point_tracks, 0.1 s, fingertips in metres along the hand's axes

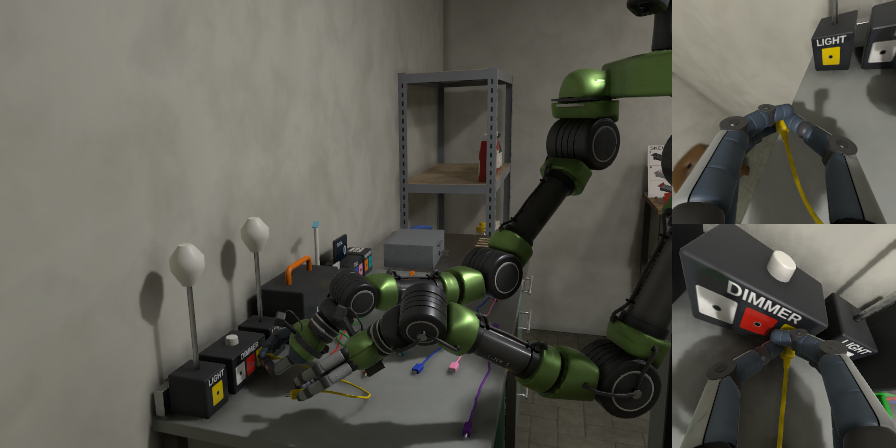R -141 269 1142, -73 39 56, 14 -71 69, 0, tips 0 -8 141, 12 -5 140, -12 17 148. L -54 268 926, -86 50 -9, 3 22 98, 0, tips 0 8 145, 12 1 143, -12 -13 147. Base. Camera 526, -4 -98 -20
0: (307.3, 339.1, 1.076)
1: (264.4, 359.6, 1.135)
2: (266.7, 351.0, 1.149)
3 thumb: (0.000, -0.008, 0.141)
4 index: (0.012, -0.005, 0.140)
5 middle: (-0.012, 0.017, 0.148)
10: (364.6, 347.8, 0.937)
11: (302.8, 385.4, 0.936)
12: (301.8, 386.2, 0.916)
13 thumb: (0.000, 0.008, 0.145)
14 index: (0.012, 0.001, 0.143)
15 middle: (-0.012, -0.013, 0.147)
base: (0.000, 0.000, 0.000)

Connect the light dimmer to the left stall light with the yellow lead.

0: (308.9, 337.9, 1.077)
1: (265.9, 358.3, 1.137)
2: (268.1, 349.8, 1.150)
3 thumb: (0.000, -0.006, 0.140)
4 index: (0.012, -0.004, 0.140)
5 middle: (-0.012, 0.017, 0.147)
10: (365.5, 347.4, 0.936)
11: (303.7, 385.0, 0.935)
12: (302.7, 385.8, 0.916)
13 thumb: (0.000, -0.003, 0.140)
14 index: (0.012, 0.006, 0.140)
15 middle: (-0.012, 0.010, 0.135)
